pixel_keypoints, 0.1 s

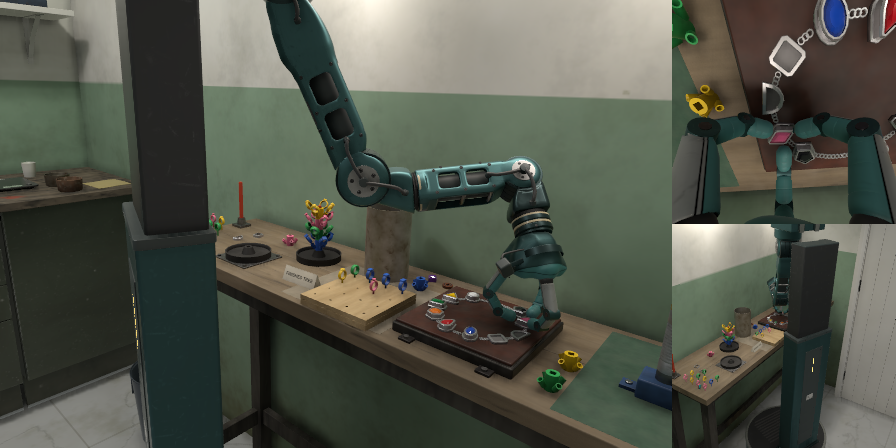R 318 167 826, -3 96 27, -20 -27 94, 28, tips 0 -22 136, 19 11 136, -19 11 136. Base. Camera 1254, 3 -96 -27

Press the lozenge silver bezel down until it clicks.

R696538497694648500680630494t500504500i497499500m503498500 B500500500
